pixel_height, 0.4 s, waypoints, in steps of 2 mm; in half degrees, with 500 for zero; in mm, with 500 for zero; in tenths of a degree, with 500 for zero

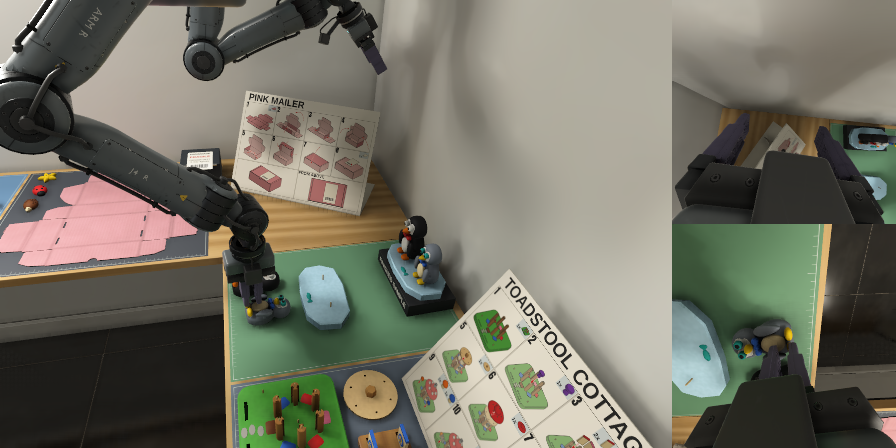R -148 680 657, -1 100 0, -93 -1 -36, 15. L 123 335 1203, 55 83 9, 15 0 -99, 94. Base. Camera 1514, 3 59 81, 100 -5 0

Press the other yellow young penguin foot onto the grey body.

R251297416500500499499 L375061590 B500500500
